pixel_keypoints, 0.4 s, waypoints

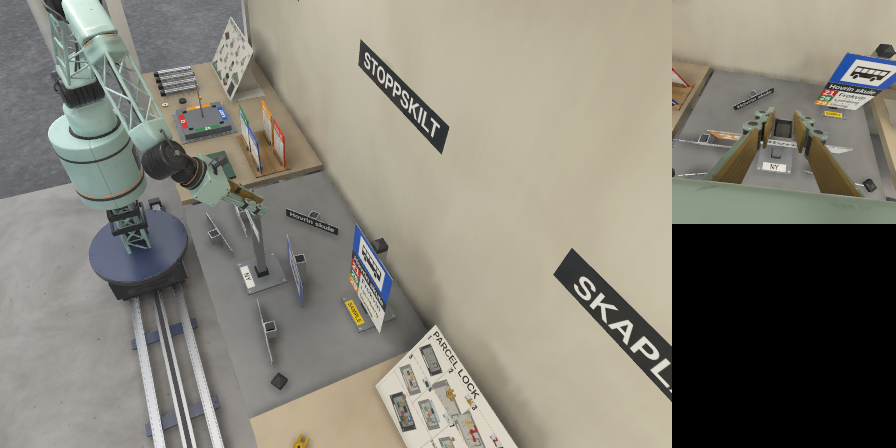R -248 -62 1412, 58 31 76, 42 68 -60, 36. Base. Camera 1379, 4 -67 -74

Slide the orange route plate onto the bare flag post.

R399500582424513569426518585 B500500500
